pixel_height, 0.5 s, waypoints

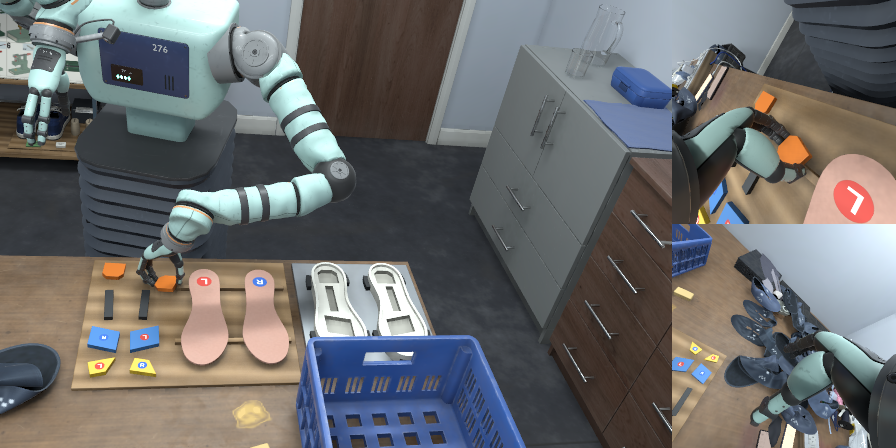R -360 550 936, 0 100 0, -10 0 -100, 81, tips 13 -10 103, 18 89 104, 3 90 105. L -201 935 1036, 21 98 -4, 96 -22 -15, 40, tips 13 -13 104, 18 -65 105, 3 -66 105. Base. Camera 961, 9 58 81, 99 -16 0

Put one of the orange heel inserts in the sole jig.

R051123411500500500500 L172264065500501499484t500495500i500504499m500502500 B500500500
